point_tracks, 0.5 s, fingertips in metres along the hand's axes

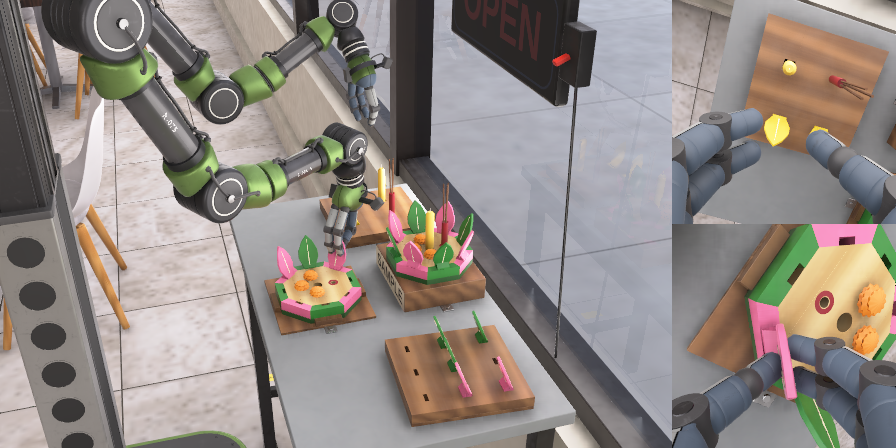R 6 51 1719, -20 97 12, -47 2 -88, 0, tips 0 -8 145, 12 9 146, -12 9 147. L 72 -257 1885, 13 82 55, 44 45 -77, 28, tips 0 23 146, 12 -22 147, -12 -22 147. Base. Camera 986, -4 -87 -50
0: (348.6, 192.5, 1.704)
1: (339.7, 246.3, 1.728)
2: (335.4, 246.7, 1.710)
3 thumb: (0.000, -0.008, 0.145)
4 index: (0.012, 0.009, 0.146)
5 middle: (-0.012, 0.009, 0.147)
10: (359.8, 68.5, 1.819)
11: (370.1, 118.9, 1.867)
12: (360.6, 111.9, 1.903)
13 thumb: (0.000, 0.023, 0.146)
14 index: (0.012, -0.022, 0.147)
15 middle: (-0.012, -0.022, 0.147)
base: (0.000, 0.000, 0.000)

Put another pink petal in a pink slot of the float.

0: (348.5, 192.7, 1.704)
1: (341.3, 246.3, 1.735)
2: (333.6, 247.0, 1.703)
3 thumb: (0.000, -0.018, 0.146)
4 index: (0.012, 0.018, 0.147)
5 middle: (-0.012, 0.018, 0.147)
10: (359.9, 68.5, 1.818)
11: (370.1, 118.9, 1.867)
12: (360.6, 111.9, 1.903)
14 index: (0.012, -0.022, 0.146)
15 middle: (-0.012, -0.022, 0.146)
